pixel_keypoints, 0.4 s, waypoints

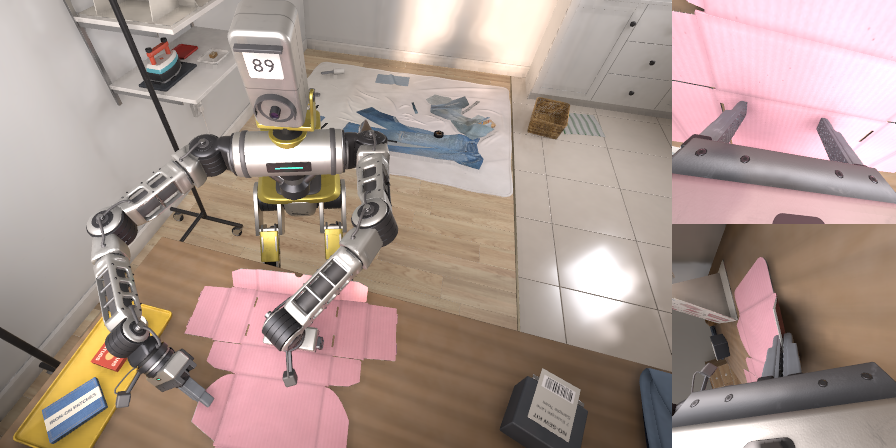R -278 376 750, 67 71 22, -66 43 62, 2. L -92 285 852, 4 41 91, -99 -12 10, 98. Base. Camera 850, 0 -65 -76

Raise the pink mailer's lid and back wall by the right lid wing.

R326708499371761502368762496 L463625477446627485489669460 B500500500
